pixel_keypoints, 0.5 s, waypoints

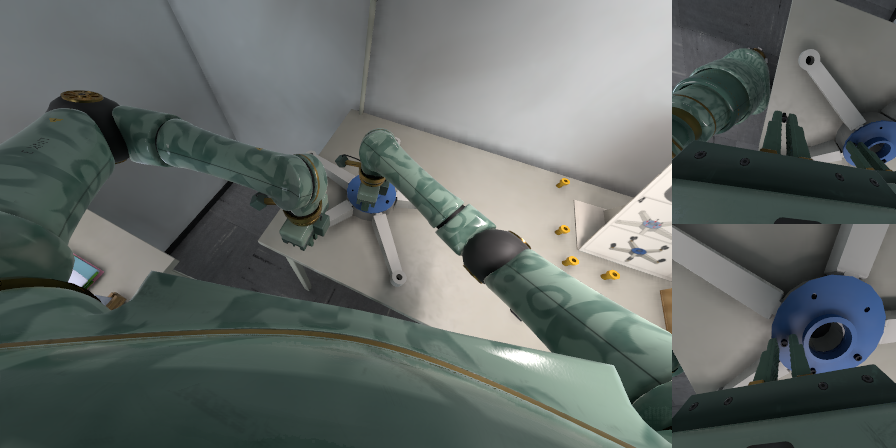R 87 -59 653, -1 46 89, 26 -86 45, 16. L -58 33 519, 0 46 89, 41 -81 42, 8. Base. Camera 617, 0 -46 -89

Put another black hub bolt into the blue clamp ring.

R535429500533473504524463496 L467480500476514497472526503 B500500500
